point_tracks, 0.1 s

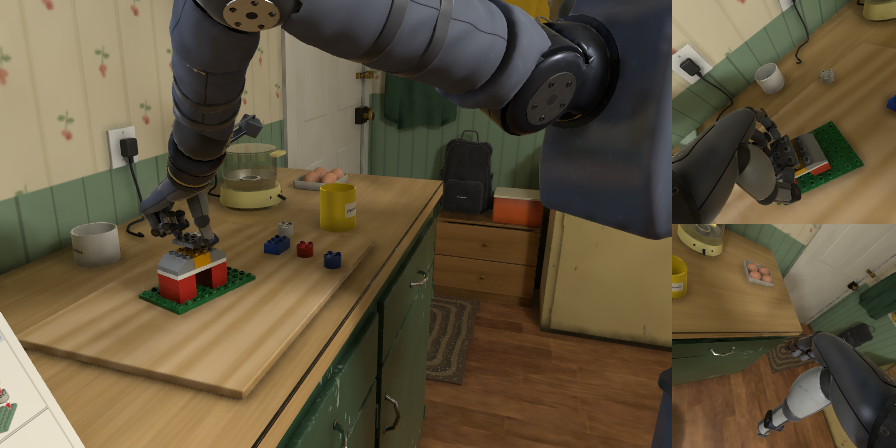R 387 -234 1161, 0 95 31, -49 -27 83, 96, tips 15 -12 123, 21 106 124, 4 106 125, -13 107 122, -28 104 102. L -221 31 841, 11 88 45, 81 18 -55, 26, tips 17 -19 106, 16 -76 107, 6 -45 63, -10 -42 56, -22 -42 51. Base. Camera 390, 0 -95 -31
0: (524.3, 53.0, 1.123)
1: (539.9, 115.5, 1.113)
2: (498.0, 109.7, 1.209)
3: (0.015, -0.012, 0.123)
4: (0.021, 0.106, 0.124)
5: (0.004, 0.106, 0.125)
6: (-0.013, 0.107, 0.122)
7: (-0.028, 0.104, 0.102)
10: (171.7, 170.4, 0.787)
11: (201.1, 246.2, 0.828)
12: (180.8, 240.1, 0.854)
13: (0.017, -0.019, 0.106)
14: (0.016, -0.076, 0.107)
15: (0.006, -0.045, 0.063)
16: (-0.010, -0.042, 0.056)
17: (-0.022, -0.042, 0.051)
base: (0.000, 0.000, 0.000)

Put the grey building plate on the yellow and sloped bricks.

0: (525.0, 53.1, 1.123)
1: (540.5, 115.6, 1.113)
2: (498.6, 109.7, 1.209)
10: (172.3, 170.0, 0.787)
11: (198.1, 244.9, 0.832)
12: (184.4, 240.7, 0.850)
13: (0.016, -0.027, 0.104)
14: (0.017, -0.069, 0.105)
16: (-0.010, -0.043, 0.056)
